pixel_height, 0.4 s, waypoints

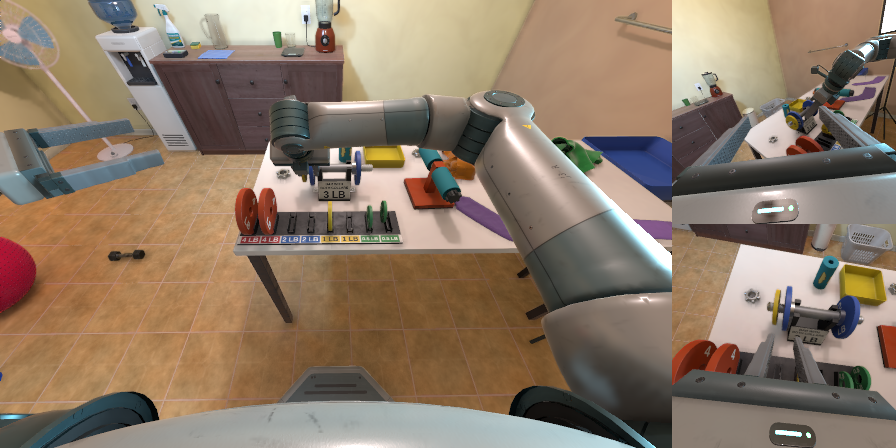R -80 400 529, -1 80 59, 100 0 1, 36. L -360 218 375, 67 16 73, 73 6 -68, 128. Base. Camera 567, 0 77 64, 100 0 0

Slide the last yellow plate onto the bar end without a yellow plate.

R326202131500501499500 L137140349500500500500 B500500500
